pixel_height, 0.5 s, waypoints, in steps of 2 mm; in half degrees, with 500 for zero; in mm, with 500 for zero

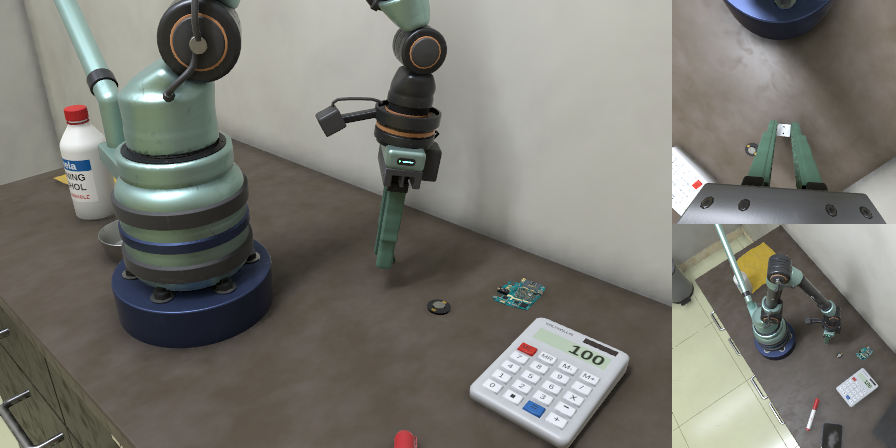R 50 355 604, -13 99 -2, -1 2 100, 19. Camera 1262, -1 47 88, 100 2 0

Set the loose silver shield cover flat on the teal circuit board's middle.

R477260453499542485497
